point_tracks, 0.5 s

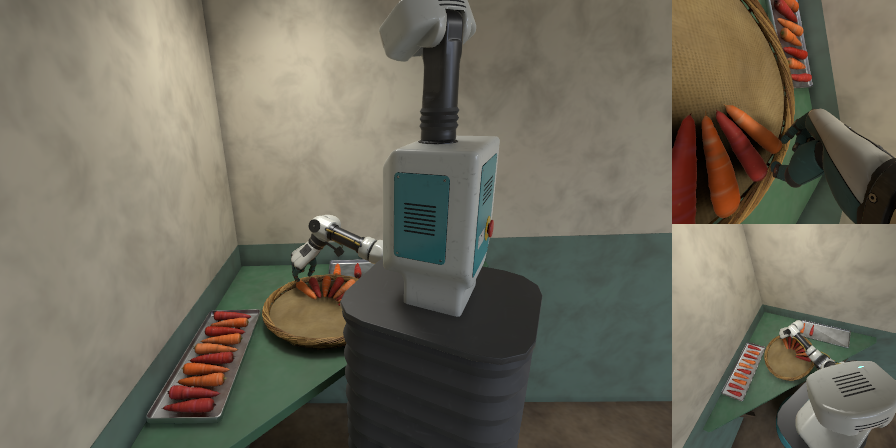R -117 192 1352, -6 73 68, -84 33 -43, 19, tips 15 23 124, 15 72 125, 6 43 73, -10 41 65, -22 40 58. Base. Camera 717, -5 -94 -34
0: (303.1, 253.3, 1.270)
1: (307.7, 273.2, 1.361)
2: (298.3, 277.4, 1.344)
3: (0.015, 0.023, 0.124)
4: (0.015, 0.072, 0.125)
5: (0.006, 0.043, 0.073)
6: (-0.010, 0.041, 0.065)
7: (-0.022, 0.040, 0.058)
base: (0.000, 0.000, 0.000)

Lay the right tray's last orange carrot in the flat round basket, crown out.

0: (326.9, 234.1, 1.382)
1: (333.9, 259.3, 1.445)
2: (323.9, 260.3, 1.443)
3: (0.015, 0.024, 0.124)
4: (0.015, 0.071, 0.125)
5: (0.006, 0.043, 0.074)
6: (-0.010, 0.041, 0.066)
7: (-0.021, 0.039, 0.060)
